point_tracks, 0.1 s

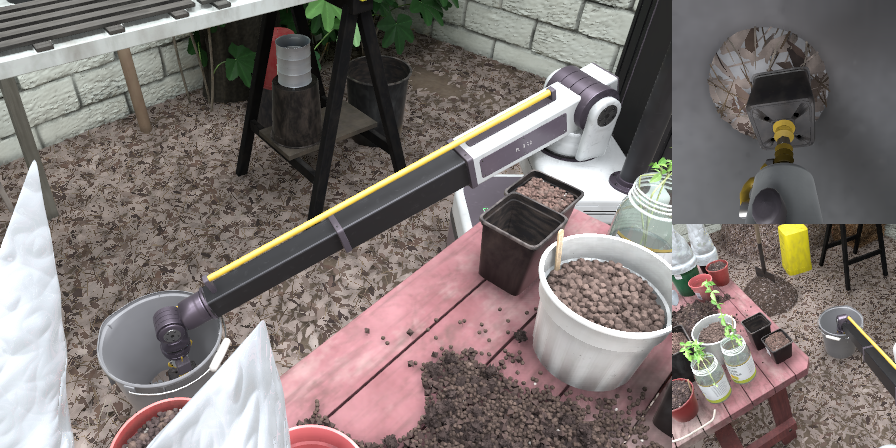R -381 378 1446, 0 76 65, 85 -35 40, 0. Camera 1314, -1 -76 -65
0: (174.6, 343.7, 1.368)
1: (179.6, 375.4, 1.442)
2: (187.2, 371.7, 1.450)

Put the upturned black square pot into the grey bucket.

0: (175.1, 345.4, 1.372)
1: (180.1, 376.9, 1.446)
2: (187.6, 373.3, 1.454)
